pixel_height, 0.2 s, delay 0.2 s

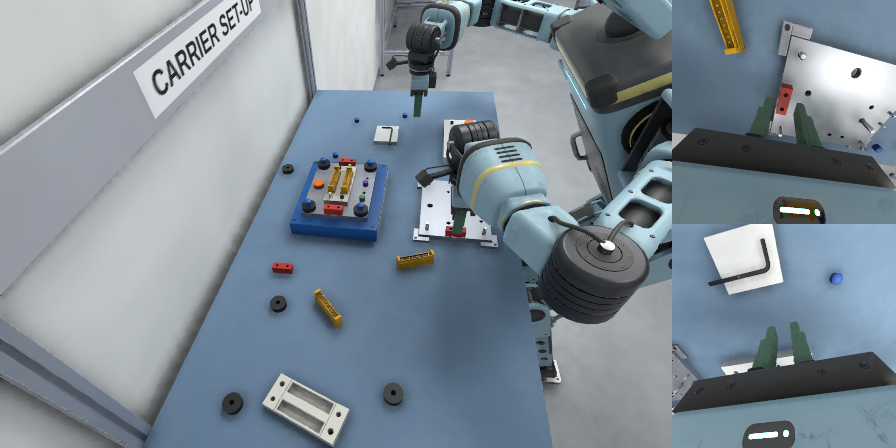R 194 594 1042, -1 100 1, 18 0 98, 20. L 216 615 588, 1 100 0, 20 0 98, 30. Base. Camera 670, -6 71 70, 100 9 0

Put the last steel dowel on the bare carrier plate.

R416109076 L456221055 B499513489
